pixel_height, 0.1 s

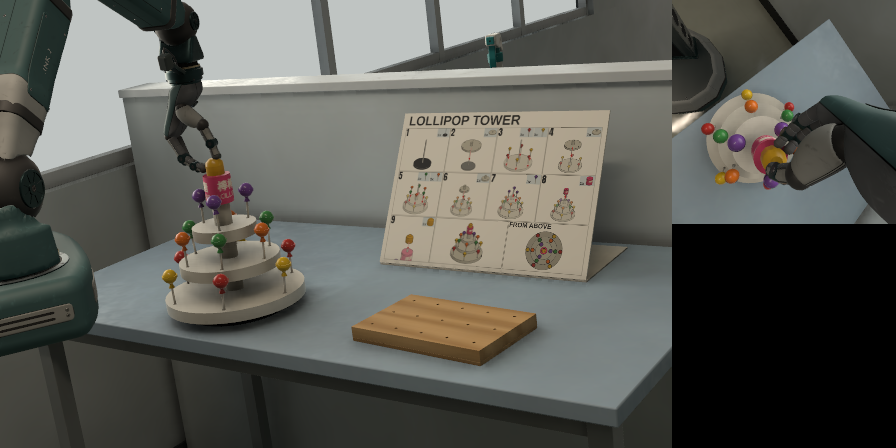R -265 322 1749, 53 80 -29, -70 60 38, 21, tips 14 32 124, 21 66 125, 4 69 124. Base. Camera 598, -3 26 97, 99 13 0

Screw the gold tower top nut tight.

R209158274500556500485t502505499i501499500m500500500 B500500500
